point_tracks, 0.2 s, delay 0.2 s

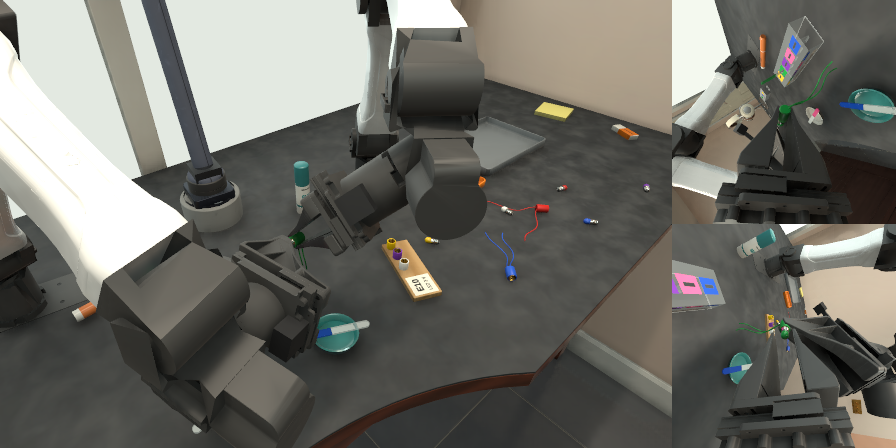R -64 31 476, 48 -34 81, 23 -84 -49, 24. L -42 15 501, -81 50 29, 54 84 4, 13. Camera 447, 0 -79 -61
0: (199.5, 302.4, 0.378)
1: (274.9, 265.4, 0.486)
2: (281.3, 234.2, 0.465)
10: (385.0, 182.2, 0.466)
11: (307.0, 247.6, 0.501)
12: (292.0, 224.3, 0.500)

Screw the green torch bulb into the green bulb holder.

0: (199.3, 303.0, 0.379)
1: (287.7, 267.1, 0.478)
2: (267.8, 234.3, 0.475)
10: (385.1, 182.2, 0.466)
11: (304.7, 244.1, 0.501)
12: (294.3, 227.8, 0.500)
